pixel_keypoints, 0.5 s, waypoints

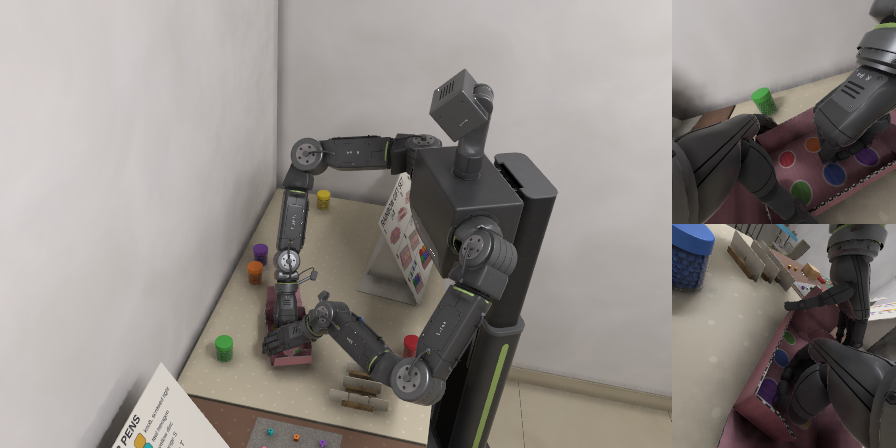R -126 300 1844, -6 81 59, 7 59 -81, 0, tips 15 33 88, 16 46 89, 5 36 60, -8 34 53, -18 33 48. L -123 314 1755, -9 55 83, 99 -6 15, 81, tips 14 25 94, 17 -103 95, 4 -102 97, -11 -108 90, -24 -96 79. Base. Camera 1335, 6 -81 -59

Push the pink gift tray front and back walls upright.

R455567473454611477454623472t500489502i498511503m500500503r500500503l500500502 L453646500472673500434678500t499497502i500503501m500501500r501501500l500501501 B501500500
